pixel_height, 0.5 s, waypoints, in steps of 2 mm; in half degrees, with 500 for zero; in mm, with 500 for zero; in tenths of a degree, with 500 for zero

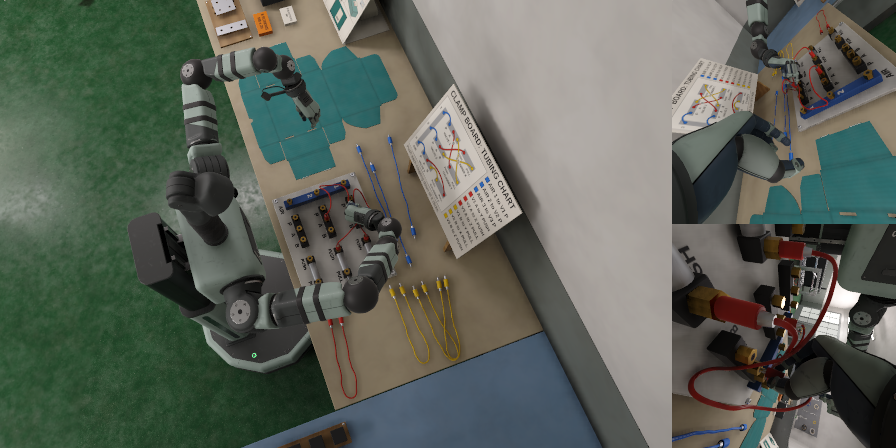R -1 1526 611, -2 67 74, -100 -4 1, 2, tips 12 30 105, 13 50 106, 5 38 54, -8 36 48. L -144 1411 857, -1 100 0, -72 -1 69, 13, tips 13 -22 104, 13 -58 105, 6 -37 62, -8 -33 56. Base. Camera 2408, -4 94 34, 100 4 0

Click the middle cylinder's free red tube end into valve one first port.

R354207437499525500498t503524489i505474488m500500500r500500500 L307121498501500501499t500500500i500500500m500501500r500499499 B500500500
